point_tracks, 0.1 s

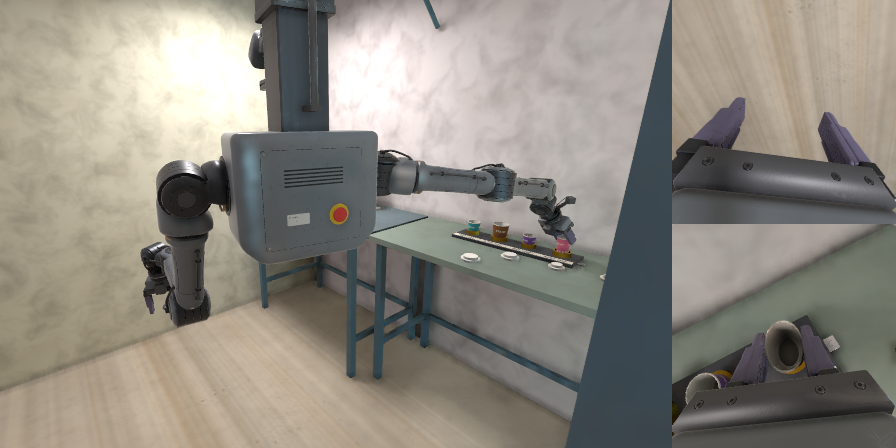R 863 54 1283, 67 60 44, 36 26 -90, 43. L -602 296 1221, 3 93 36, 96 -12 25, 94. Base. Camera 1299, -1 -96 -28
0: (551.8, 217.8, 1.231)
1: (556.3, 234.8, 1.311)
2: (572.4, 239.7, 1.255)
10: (159.9, 276.3, 1.178)
11: (184.1, 302.7, 1.235)
12: (149.6, 308.5, 1.207)
base: (0.000, 0.000, 0.000)

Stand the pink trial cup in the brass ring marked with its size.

0: (551.5, 220.8, 1.232)
1: (551.7, 236.2, 1.329)
2: (576.4, 244.1, 1.242)
10: (159.8, 276.3, 1.178)
11: (184.0, 302.7, 1.235)
12: (149.6, 308.5, 1.207)
